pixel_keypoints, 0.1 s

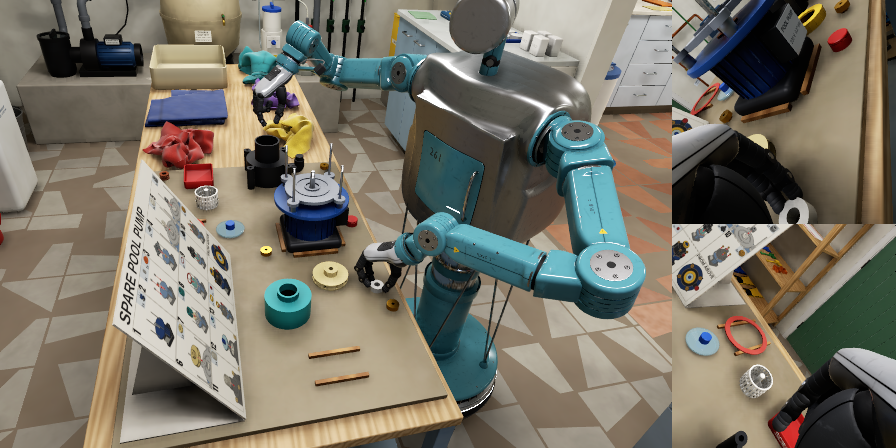R -174 -274 1233, -7 80 59, -83 28 -48, 10, tips 15 29 124, 16 65 125, 6 43 74. L 91 130 1028, -7 80 59, 85 36 -39, 23, tips 15 -26 124, 24 -64 126, 6 -65 125. Base. Camera 735, 7 -80 -59

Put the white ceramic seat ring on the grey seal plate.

R433278500438343498430346502t500500500i500500500m500500500 L547523500546590503535583497t501493499i499504499m500502499 B500500500
